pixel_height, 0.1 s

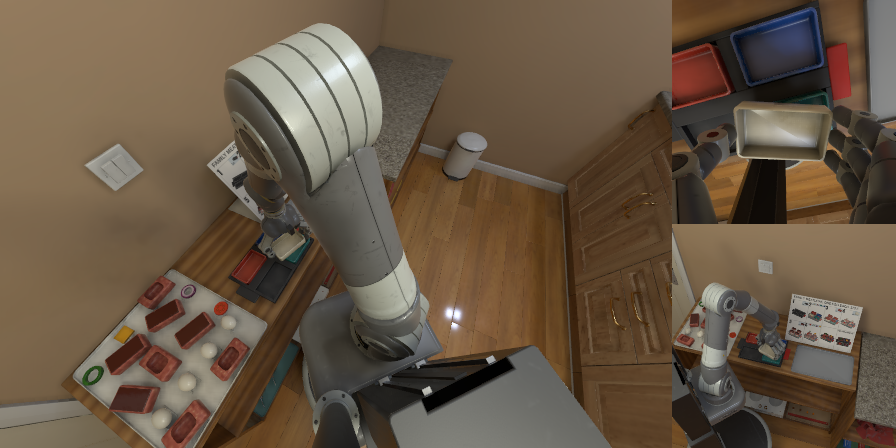R -169 698 386, 0 100 1, 70 -1 71, 107, tips 0 -68 176, 30 63 178, 0 63 178, -30 63 178. Base. Camera 789, 0 84 55, 100 0 0

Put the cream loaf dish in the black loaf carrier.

R279253085500483500485t500510501i500494500m500495500r500494500 B500500500
